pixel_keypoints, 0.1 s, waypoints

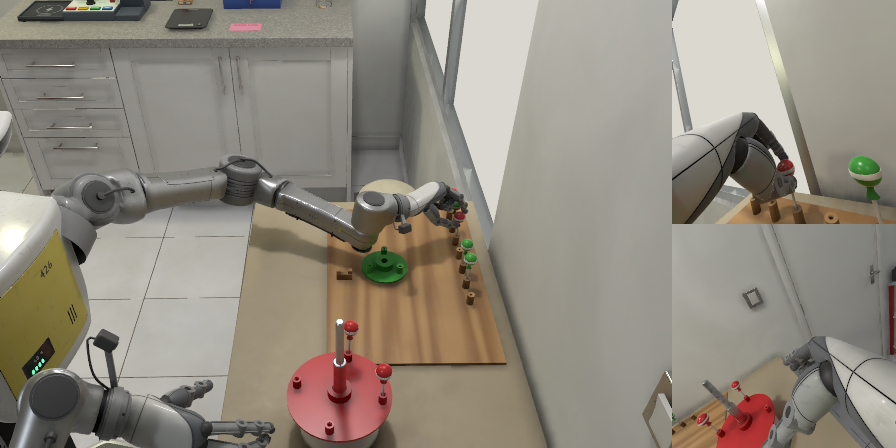R -142 255 849, 57 2 82, 73 44 -52, 104, tips 9 -10 133, 25 112 135, 7 113 135, -11 113 131. L 290 -18 1448, 73 48 49, -54 84 -2, 10, tips 16 -32 134, 17 -70 135, 7 -47 78, -11 -43 69. Base. Camera 986, 0 -78 -62

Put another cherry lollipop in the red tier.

R329805500370733500427812500 L589435488619480488624468488t501486496i502513496m500500495r500500496 B500500500
